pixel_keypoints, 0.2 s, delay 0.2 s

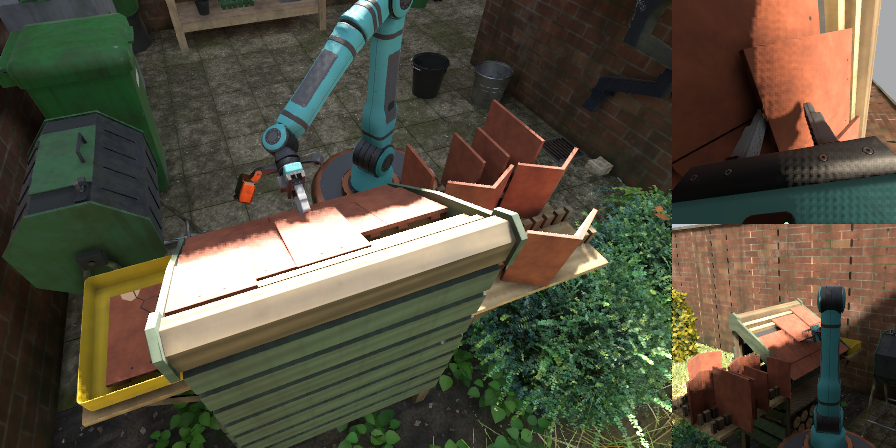R -81 -31 1008, 34 89 -32, 12 -38 -92, 52. Base. Camera 1630, 0 -66 -75

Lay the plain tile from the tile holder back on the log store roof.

R456423475468489502471483506
